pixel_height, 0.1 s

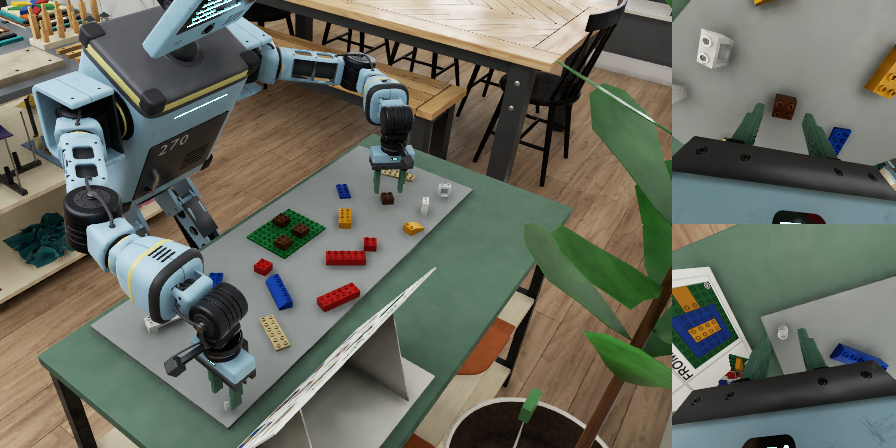R -161 884 665, -2 100 1, -77 -2 64, 39. L 179 884 1353, 0 100 1, -99 0 -13, 54. Base. Camera 938, 2 60 80, 100 -4 0

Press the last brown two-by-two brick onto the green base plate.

R225392054 L387191040500500500486 B500500500
